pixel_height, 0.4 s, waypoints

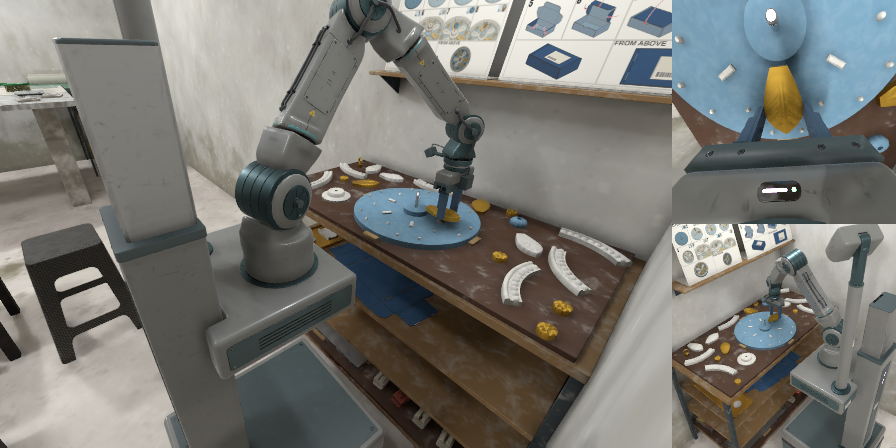R 315 386 779, 1 100 -1, 76 0 65, 54. Base. Camera 458, 1 49 87, 100 -2 0

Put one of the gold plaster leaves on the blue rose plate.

R446213064500500500490 B500500500
